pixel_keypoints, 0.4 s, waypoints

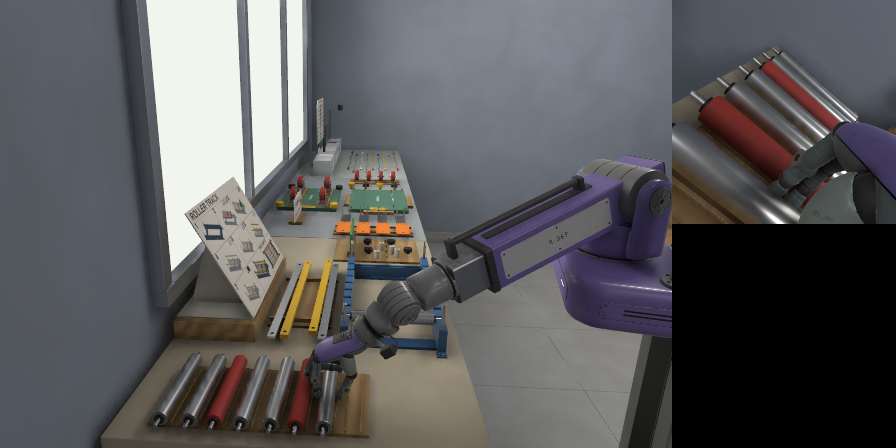R -16 329 991, -12 95 30, -99 -13 2, 28, tips 15 25 122, 23 68 123, 6 68 123, -9 31 78, -18 32 70. Base. Camera 633, 1 -96 -29

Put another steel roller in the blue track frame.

R498669501498750501483747501t502519494i499490498m500492497r500499496l501499497 B500500500
